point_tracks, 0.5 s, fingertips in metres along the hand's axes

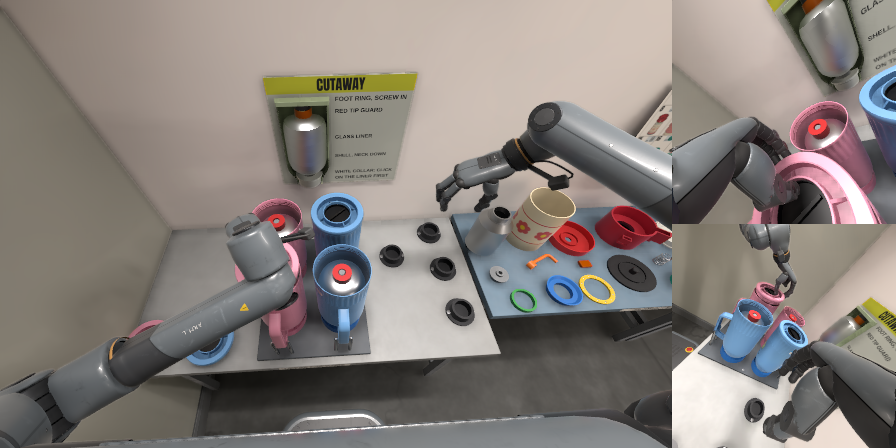R 287 -44 654, 0 61 79, -99 -12 9, 60, tips 17 8 124, 27 85 125, 6 85 125, -13 40 67. L -176 51 641, -8 51 86, 54 74 -40, 29, tips 17 -23 123, 25 -69 125, 6 -69 125, -14 -42 56. Base. Camera 869, 0 -61 -79
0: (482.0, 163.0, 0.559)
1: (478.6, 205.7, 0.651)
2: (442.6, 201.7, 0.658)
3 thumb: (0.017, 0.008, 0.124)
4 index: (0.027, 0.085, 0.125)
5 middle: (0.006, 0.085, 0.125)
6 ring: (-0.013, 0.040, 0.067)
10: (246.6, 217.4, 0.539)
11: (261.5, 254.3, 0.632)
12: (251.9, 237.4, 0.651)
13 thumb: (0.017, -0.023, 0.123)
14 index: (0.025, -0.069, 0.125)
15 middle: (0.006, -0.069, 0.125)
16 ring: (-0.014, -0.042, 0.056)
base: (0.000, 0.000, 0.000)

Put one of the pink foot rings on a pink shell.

0: (482.0, 163.0, 0.559)
1: (478.7, 205.7, 0.651)
2: (442.6, 201.7, 0.658)
10: (246.6, 218.5, 0.547)
11: (261.8, 255.6, 0.637)
12: (255.3, 244.2, 0.654)
13 thumb: (0.019, -0.043, 0.118)
14 index: (0.025, -0.058, 0.122)
15 middle: (0.006, -0.059, 0.121)
16 ring: (-0.013, -0.041, 0.057)
